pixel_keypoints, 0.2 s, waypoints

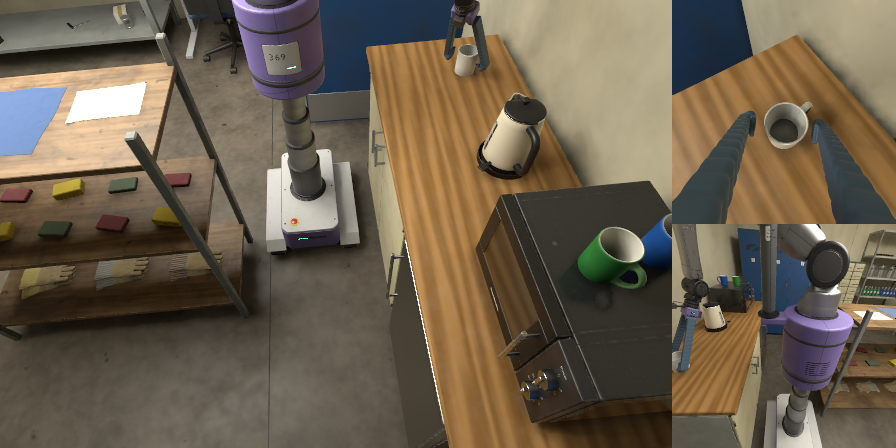R 516 -656 1582, 32 17 93, 81 47 -36, 117. Camera 1933, -5 -56 -83

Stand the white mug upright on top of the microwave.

R628225500617246495639257504
